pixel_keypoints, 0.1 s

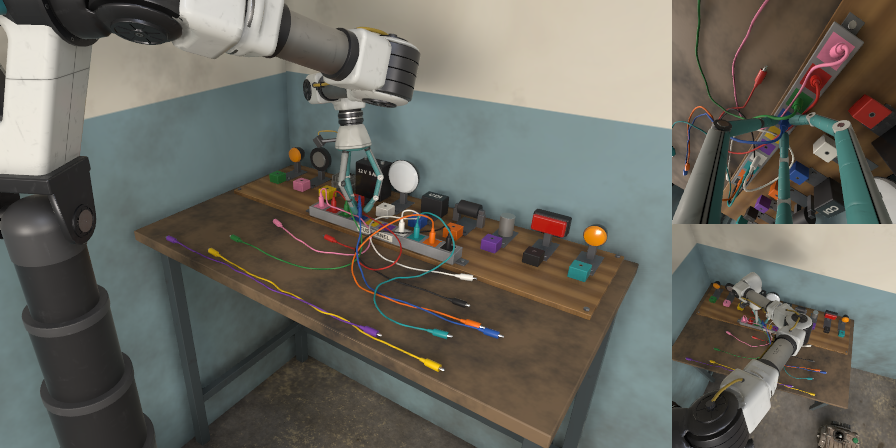R 56 -38 1266, 10 96 25, 60 -26 76, 20, tips 0 -16 200, 14 8 199, -14 9 199. Base. Camera 608, -1 -89 -46

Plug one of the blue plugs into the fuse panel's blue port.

R521396479518471497525464492t500501500i500500500m500499500 B500500500
